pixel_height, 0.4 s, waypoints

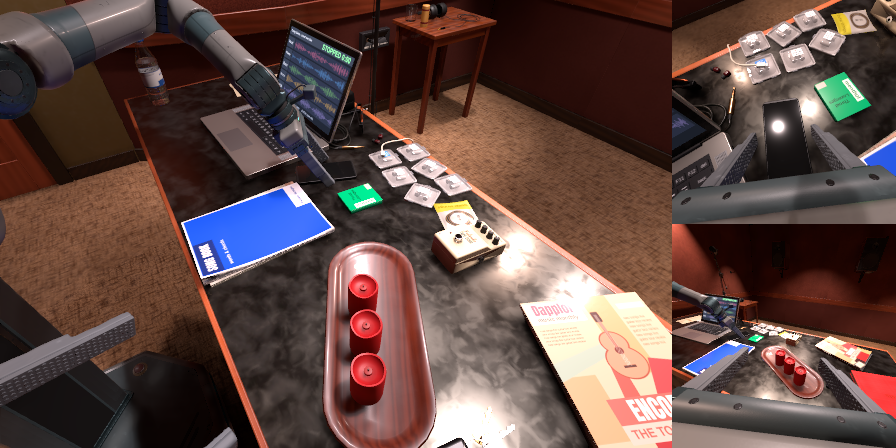R -143 289 116, 60 30 74, 76 8 -65, 128. L -38 544 758, 50 86 8, 16 0 -99, 98. Camera 560, -1 70 71, 100 2 0

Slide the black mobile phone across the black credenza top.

R163384271500500500500 L324169013501500500435
